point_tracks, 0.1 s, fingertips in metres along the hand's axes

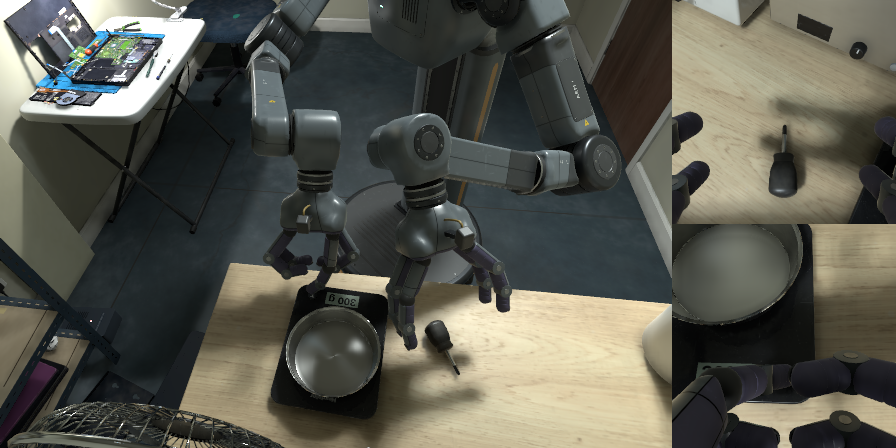R -43 110 768, -4 95 30, -99 -8 11, 0, tips 0 0 176, 22 14 130, -22 13 130, -22 -14 130. L 177 138 657, 25 94 21, -93 30 -21, 136, tips 22 81 176, 22 -74 176, -22 -73 176, -22 75 176. Camera 1586, -3 -64 -77
0: (312.8, 220.3, 0.732)
1: (316.4, 284.9, 0.767)
2: (305.4, 283.8, 0.769)
3 thumb: (0.000, 0.000, 0.176)
4 index: (0.022, 0.014, 0.130)
5 middle: (-0.022, 0.013, 0.130)
6 ring: (-0.022, -0.014, 0.130)
10: (434.6, 239.8, 0.632)
11: (404.8, 331.1, 0.641)
12: (494.2, 296.1, 0.674)
13 thumb: (0.022, 0.081, 0.176)
14 index: (0.022, -0.074, 0.176)
15 middle: (-0.022, -0.073, 0.176)
16 ring: (-0.022, 0.075, 0.176)

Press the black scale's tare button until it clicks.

0: (313.8, 225.9, 0.743)
1: (317.4, 289.4, 0.778)
2: (306.5, 288.3, 0.780)
3 thumb: (0.000, 0.001, 0.175)
5 middle: (-0.022, 0.014, 0.130)
10: (434.7, 239.7, 0.632)
11: (410.4, 328.8, 0.643)
12: (489.2, 297.9, 0.672)
13 thumb: (0.022, 0.072, 0.176)
14 index: (0.022, -0.062, 0.176)
15 middle: (-0.022, -0.062, 0.176)
16 ring: (-0.022, 0.063, 0.176)
